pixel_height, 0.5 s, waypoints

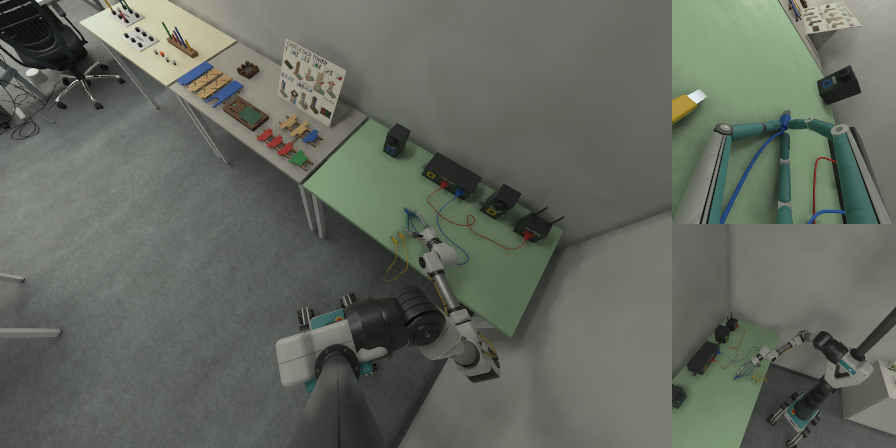R 355 1085 521, -26 43 86, 77 -45 45, 13, tips 0 -13 199, 11 6 199, -10 8 199. Base. Camera 1099, 0 92 40, 100 0 0

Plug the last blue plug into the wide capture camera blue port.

R409214008499500500492t500504500i496498500m503497500 B500500500
